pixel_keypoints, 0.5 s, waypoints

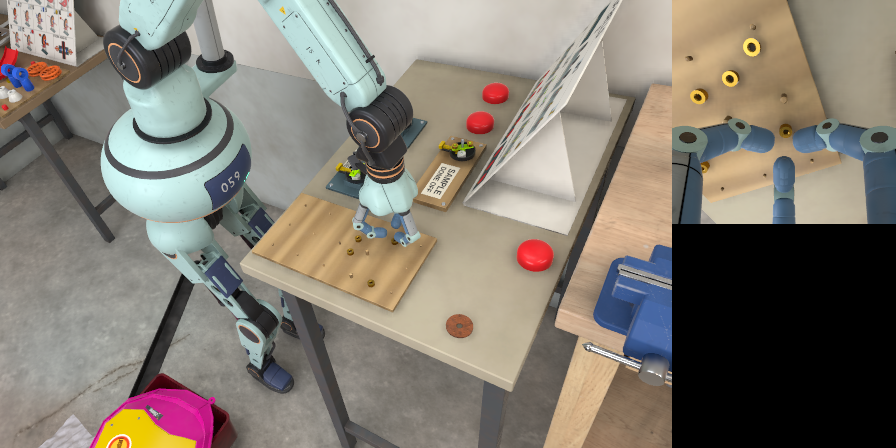R 101 17 959, 15 67 73, 98 -17 -5, 18, tips 0 -17 133, 15 8 133, -15 9 132. Base. Camera 744, -16 -67 -72

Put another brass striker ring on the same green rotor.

R552455521548529518566523518t500500500i500500500m500500500
